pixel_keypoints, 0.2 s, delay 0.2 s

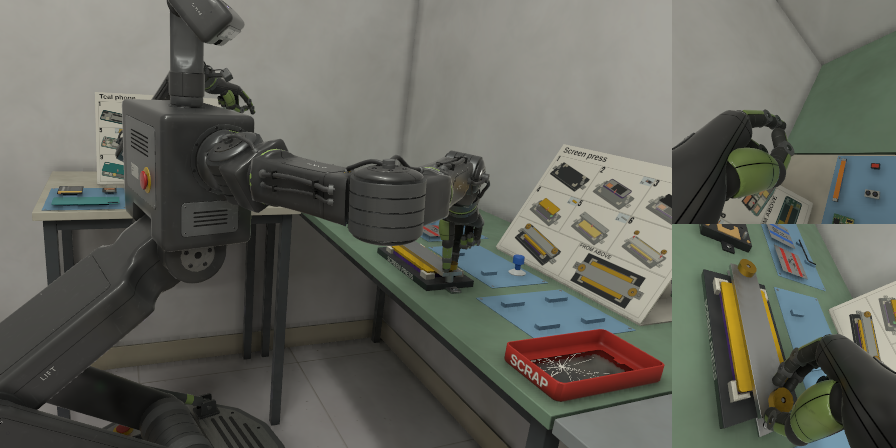R 222 73 1053, -5 96 28, 32 -25 91, 24, tips 17 28 125, 23 66 125, 6 67 125, -10 40 65, -21 39 59. L -295 -309 1577, 9 83 56, -51 52 -68, 0, tips 33 -78 94, 29 -110 121, 5 -40 64, -10 -37 59, -22 -38 55. Base. Camera 403, 8 -96 -28

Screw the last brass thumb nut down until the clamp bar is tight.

R617466501611557509611551493t501527489i498487496m499487495r500500498l500500498 L391283501397344500402340500t500500501i500500500m500500500r500500500l500500500 B500500500
